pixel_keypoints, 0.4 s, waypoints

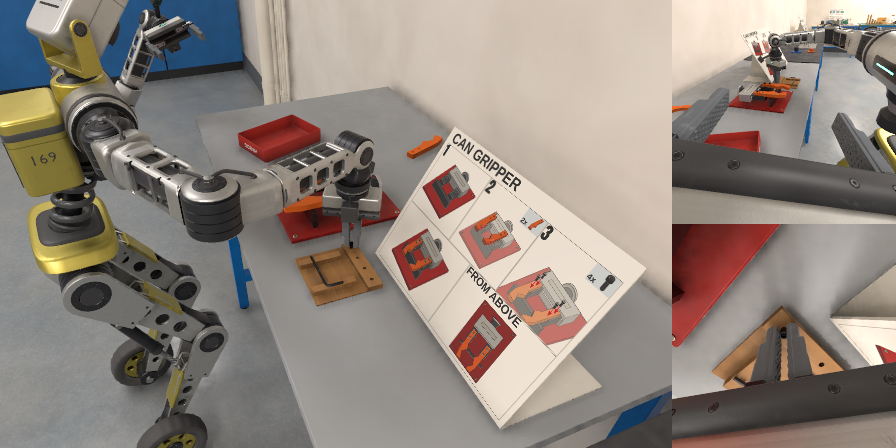R 32 34 996, 1 80 60, 99 9 -13, 8. L -408 -471 1269, 59 54 -60, -79 54 -29, 110. Base. Camera 657, 0 -80 -60

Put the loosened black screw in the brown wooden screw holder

R515428485505499492524507481 B500500500
